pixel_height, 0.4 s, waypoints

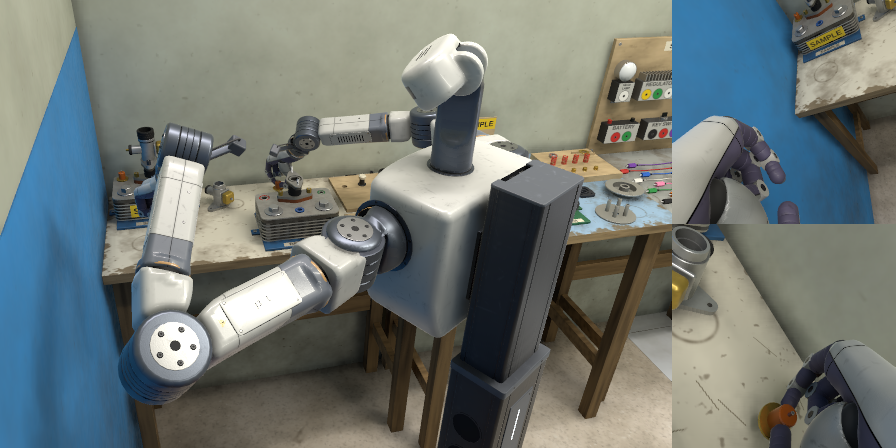R -137 840 1590, 0 100 0, -71 0 70, 5, tips 17 32 107, 18 60 108, 7 45 63, -10 42 56, -22 42 51. L -268 586 938, 0 100 1, 65 0 -76, 7, tips 18 -31 107, 18 -63 108, 6 -43 74, -10 -40 66, -21 -39 60. Base. Camera 879, 2 52 86, 100 -3 0

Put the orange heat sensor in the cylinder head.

R278181055499499499495t500506497i502491495m500500500r500502499l501499500 L174227293500500500501t500500500i500500500m500500500r500500499l500500499 B500500499
